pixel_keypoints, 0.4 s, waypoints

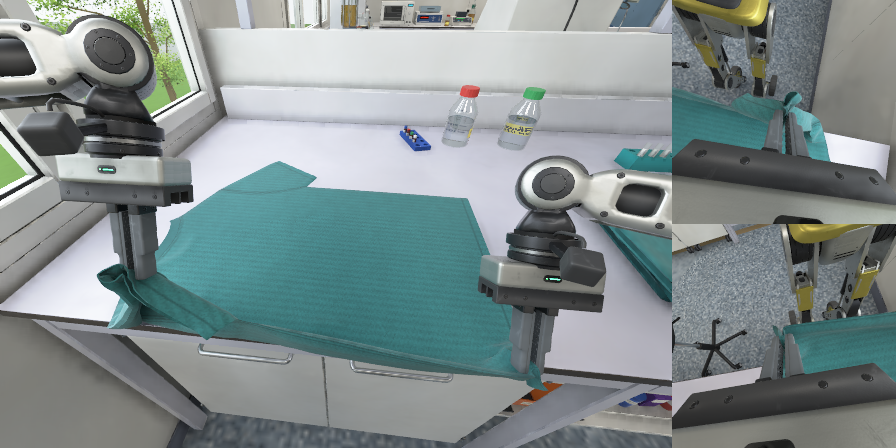R 231 164 318, -6 100 7, -99 -7 7, 5. L -222 47 298, -5 98 20, -99 -6 8, 6. Base. Head 6 41. Camera 397, 0 -75 -66

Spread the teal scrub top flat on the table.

R690534557695677541670673542 L319374615313522602337525602
